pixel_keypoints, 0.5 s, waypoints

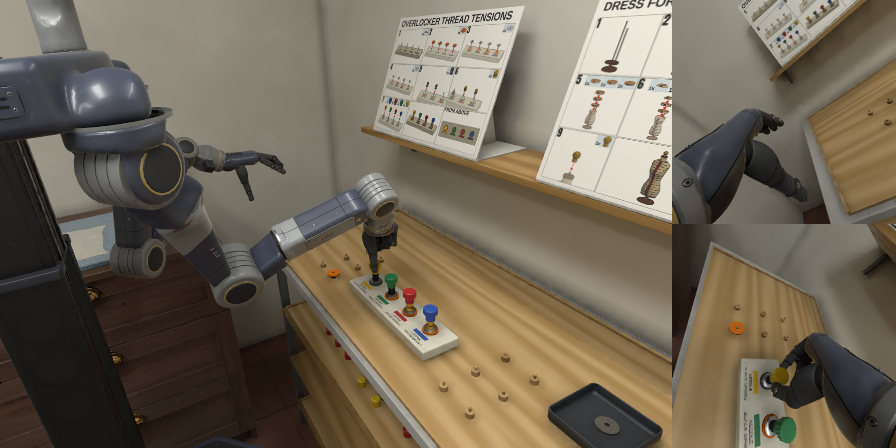R 90 90 1016, 9 91 40, 9 -41 91, 12, tips 16 27 124, 15 64 125, 7 45 63, -10 42 56, -22 42 51. L -199 -115 1250, 52 67 53, -74 67 -11, 96, tips 15 12 123, 21 -106 124, 4 -106 125, -13 -107 122, -28 -104 102. Base. Camera 589, -8 -91 -41

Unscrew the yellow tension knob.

R536486499541558509535555491t500515496i503483494m500500500r500501499l500500500 L403391500 B500500500
